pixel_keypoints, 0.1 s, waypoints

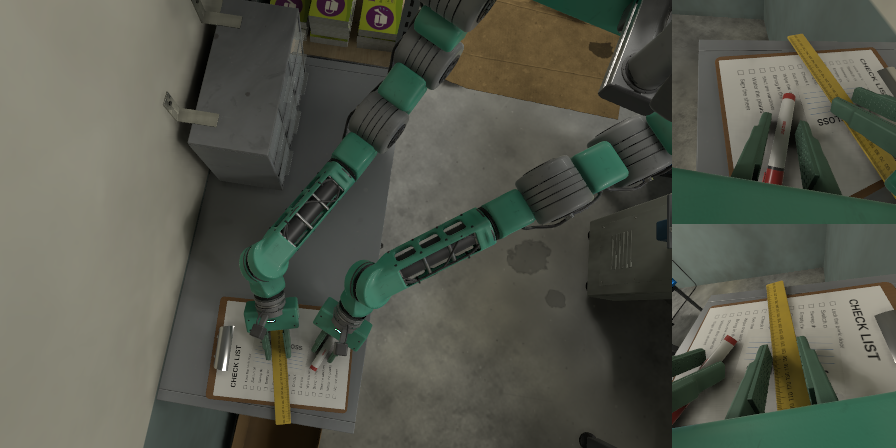R -129 300 945, 7 92 38, -100 9 -3, 33. L -31 296 950, -40 74 54, -84 -53 10, 32. Base. Camera 2102, 1 -20 -98

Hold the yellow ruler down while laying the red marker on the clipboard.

R434630501453694501433697501 L507644478476684480495704479 B500500500
